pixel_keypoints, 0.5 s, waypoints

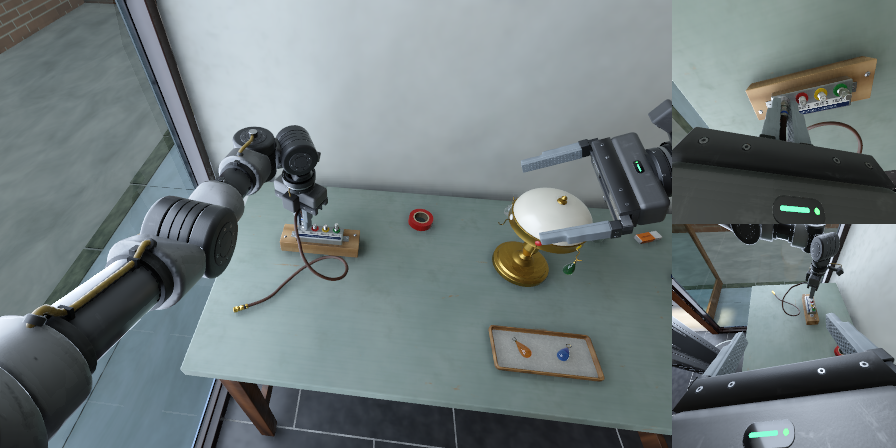R 283 -35 493, -86 21 47, 6 -87 49, 110. L -76 -6 842, 0 65 76, 83 42 -36, 11. Camera 710, 0 -65 -76

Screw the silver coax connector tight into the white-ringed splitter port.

R812426498714524498692406498 L463439498475501496459489502
